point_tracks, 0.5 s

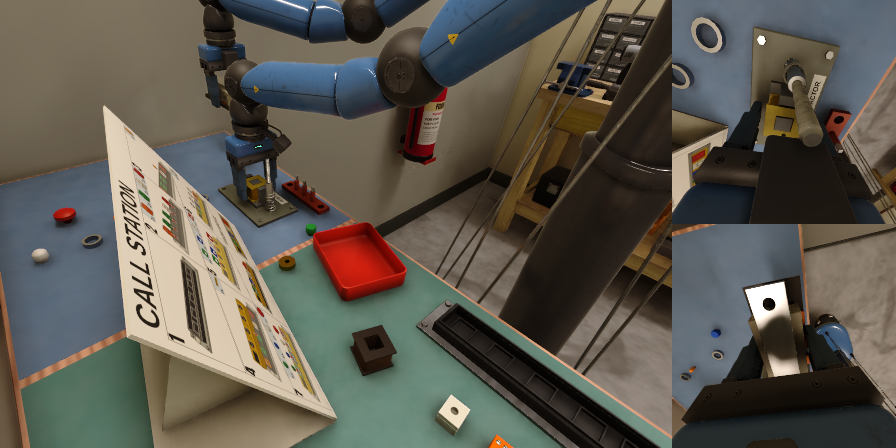R -266 -309 867, -5 80 60, 76 -36 54, 58. L -174 -78 768, -5 80 60, 75 -36 55, 61. Base. Camera 440, 5 -80 -60
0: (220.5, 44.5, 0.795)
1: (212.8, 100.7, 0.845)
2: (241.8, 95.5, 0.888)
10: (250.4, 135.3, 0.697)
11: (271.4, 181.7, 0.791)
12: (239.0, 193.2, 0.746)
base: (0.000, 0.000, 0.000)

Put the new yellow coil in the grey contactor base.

0: (220.7, 43.4, 0.793)
1: (214.9, 99.5, 0.846)
2: (240.2, 95.0, 0.883)
10: (248.8, 115.7, 0.673)
11: (270.6, 165.9, 0.767)
12: (237.0, 176.8, 0.722)
